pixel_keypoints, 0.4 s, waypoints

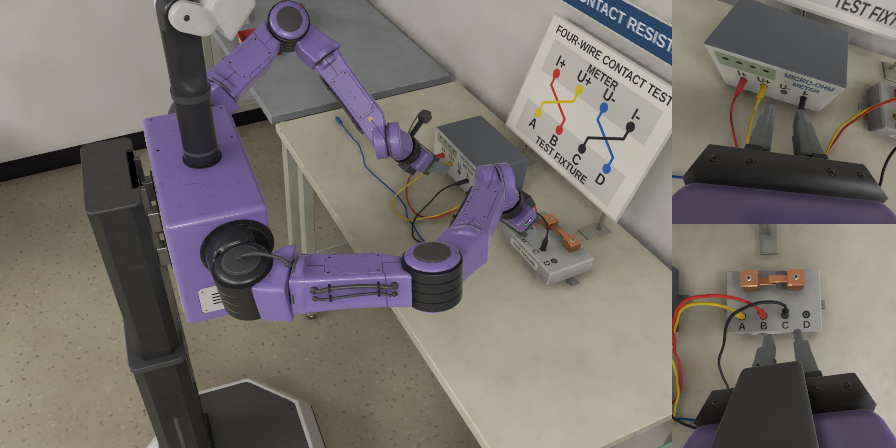R 414 24 1405, 51 49 71, 51 49 -71, 28. L 254 -144 1605, 66 20 72, 52 57 -64, 29. Base. Camera 1060, 0 -74 -67

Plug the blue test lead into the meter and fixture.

R654444501653504492676510492 L549359530575376544556366539 B500500500
